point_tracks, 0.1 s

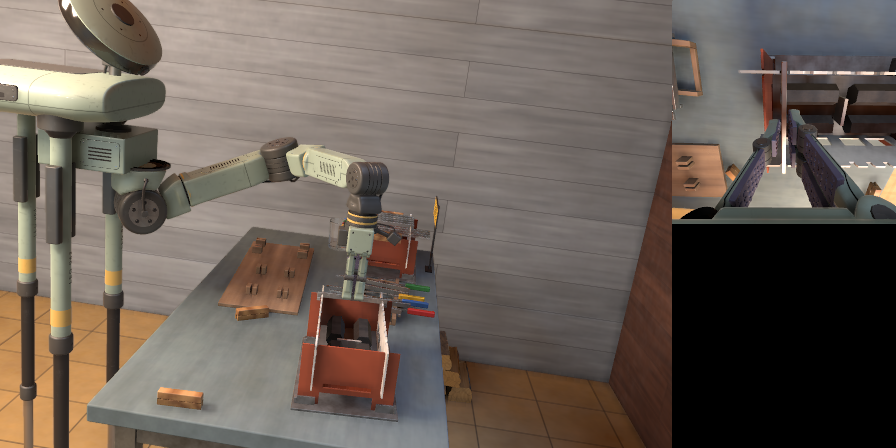R 37 142 1443, -11 96 26, -2 26 -96, 11. Base. Camera 659, 11 -96 -26
0: (359.1, 235.6, 1.411)
1: (352.4, 286.3, 1.458)
2: (352.4, 291.4, 1.428)
base: (0.000, 0.000, 0.000)

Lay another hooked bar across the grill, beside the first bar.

0: (359.3, 234.3, 1.411)
1: (352.5, 284.2, 1.462)
2: (352.6, 290.9, 1.423)
